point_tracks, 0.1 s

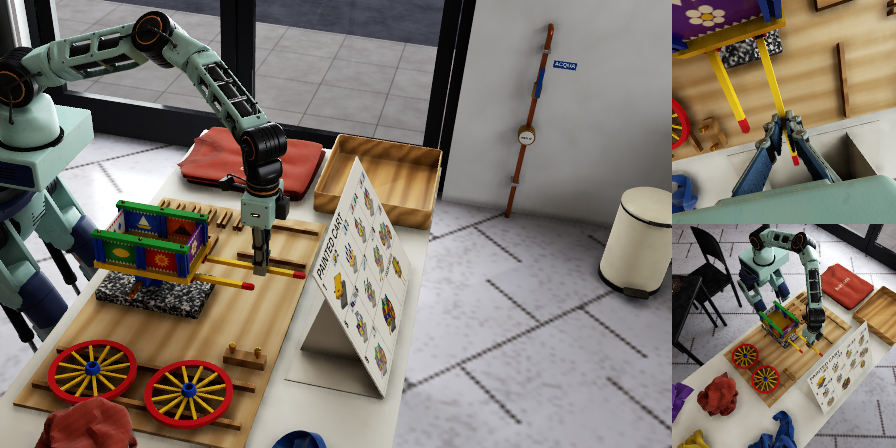R -153 82 1555, -7 82 57, 20 -55 81, 8. Base. Camera 1070, 7 -82 -57
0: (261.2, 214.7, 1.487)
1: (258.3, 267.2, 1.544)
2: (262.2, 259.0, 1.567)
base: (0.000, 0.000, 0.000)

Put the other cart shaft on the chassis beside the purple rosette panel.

0: (257.8, 213.6, 1.487)
1: (255.6, 265.0, 1.547)
2: (258.4, 259.2, 1.564)
